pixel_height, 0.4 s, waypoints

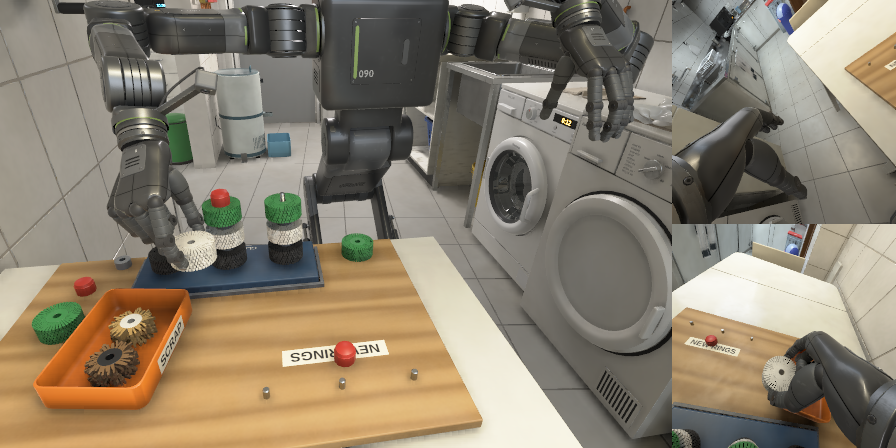R -187 275 423, 34 94 -2, -3 -1 -100, 33, tips 16 14 124, 15 79 125, 6 45 63, -10 42 56, -22 42 51. L 371 161 614, 0 100 0, -20 0 98, 96, tips 15 12 123, 21 -106 124, 4 -106 125, -13 -107 122, -28 -104 102. Base. Camera 421, 0 49 87, 100 -1 0

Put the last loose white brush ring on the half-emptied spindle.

R146177196501499500485t501515498i501485498m500500500r500500500l501499500 L569121260
